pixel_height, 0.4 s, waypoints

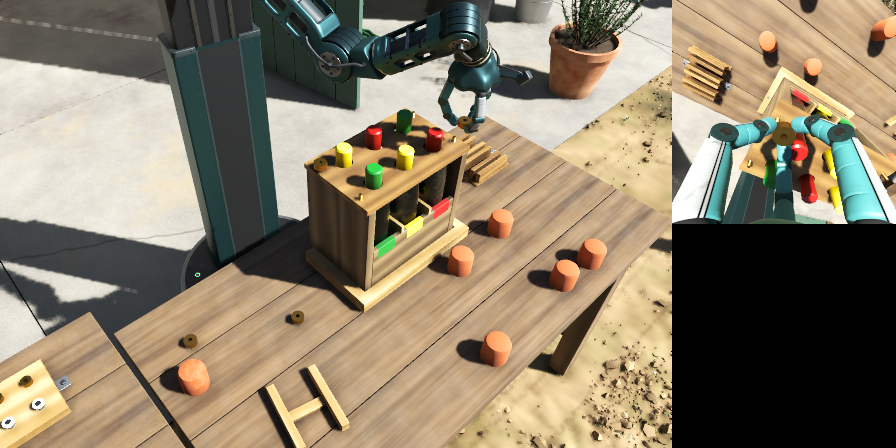R 264 699 970, 0 100 1, -74 1 -67, 21, tips 0 -18 152, 16 9 152, -17 10 151. Base. Camera 1037, 0 72 70, 100 0 0

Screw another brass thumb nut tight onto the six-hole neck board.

R457119331500490501485t500509496i488495494m513492493 B500500500
